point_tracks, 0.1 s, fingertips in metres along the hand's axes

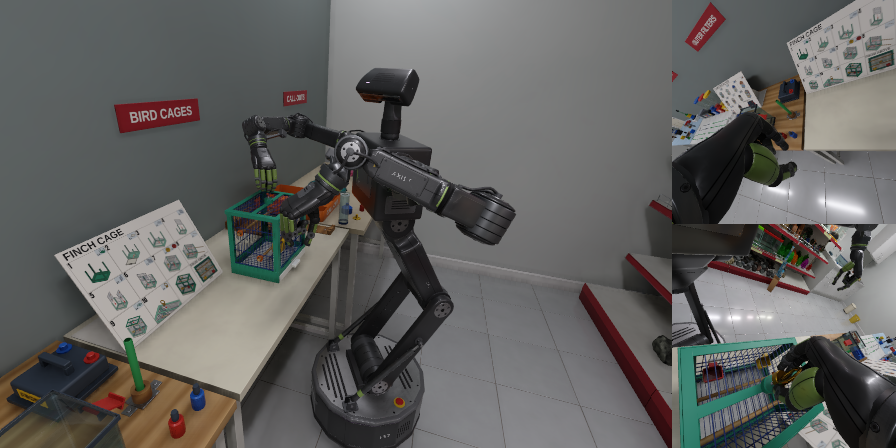R -240 -134 1208, -5 91 42, 47 39 -79, 18, tips 15 32 123, 21 67 124, 4 64 126, -13 61 122, -28 63 109. L -81 36 738, -4 91 41, 97 -5 22, 10, tips 15 -29 125, 15 -64 126, 6 -43 74, -9 -40 66, -22 -39 60. Base. Camera 691, 5 -91 -41
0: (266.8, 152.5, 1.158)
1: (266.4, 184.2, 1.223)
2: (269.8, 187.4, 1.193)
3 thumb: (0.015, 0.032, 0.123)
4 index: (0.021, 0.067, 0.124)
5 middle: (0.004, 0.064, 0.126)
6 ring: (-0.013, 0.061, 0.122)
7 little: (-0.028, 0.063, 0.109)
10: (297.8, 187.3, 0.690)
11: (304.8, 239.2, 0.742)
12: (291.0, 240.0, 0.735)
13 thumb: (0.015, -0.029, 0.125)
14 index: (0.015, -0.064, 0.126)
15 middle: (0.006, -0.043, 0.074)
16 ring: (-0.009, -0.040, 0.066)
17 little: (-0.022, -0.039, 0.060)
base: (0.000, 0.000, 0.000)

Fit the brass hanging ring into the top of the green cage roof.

0: (266.8, 152.4, 1.158)
1: (267.0, 184.7, 1.217)
2: (269.0, 186.6, 1.199)
3 thumb: (0.014, 0.045, 0.119)
4 index: (0.020, 0.064, 0.124)
5 middle: (0.004, 0.053, 0.121)
10: (297.8, 187.3, 0.690)
11: (304.7, 239.2, 0.742)
12: (291.1, 240.0, 0.735)
13 thumb: (0.015, -0.028, 0.125)
